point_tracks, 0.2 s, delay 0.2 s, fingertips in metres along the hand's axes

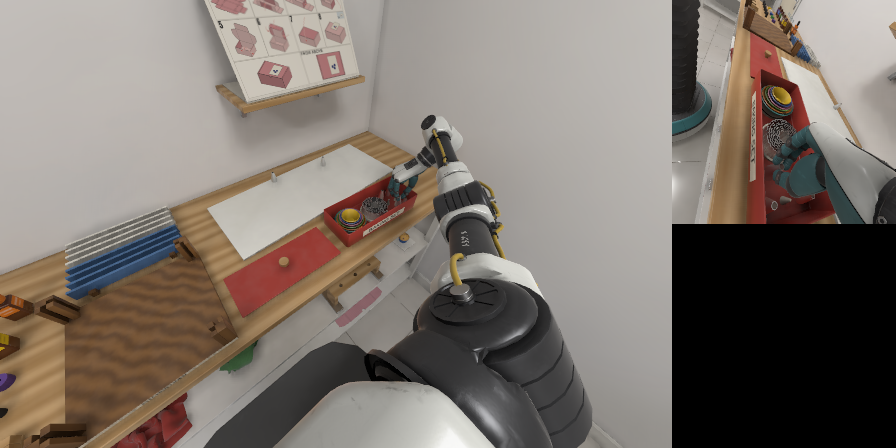R 227 -100 798, -1 68 74, -99 7 -9, 4, tips 15 36 125, 25 55 126, 6 56 125, -10 42 59, -22 40 54. Base. Camera 608, 2 -66 -75
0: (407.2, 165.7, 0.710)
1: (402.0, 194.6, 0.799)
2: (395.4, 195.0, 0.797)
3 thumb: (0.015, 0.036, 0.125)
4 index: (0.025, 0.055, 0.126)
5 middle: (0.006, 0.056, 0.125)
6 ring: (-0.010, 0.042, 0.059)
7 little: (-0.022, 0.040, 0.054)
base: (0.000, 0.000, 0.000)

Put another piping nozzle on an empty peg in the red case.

0: (404.5, 172.5, 0.731)
1: (399.2, 200.0, 0.820)
2: (393.9, 200.4, 0.819)
3 thumb: (0.018, 0.043, 0.123)
4 index: (0.023, 0.051, 0.125)
5 middle: (0.006, 0.054, 0.124)
7 little: (-0.022, 0.040, 0.053)
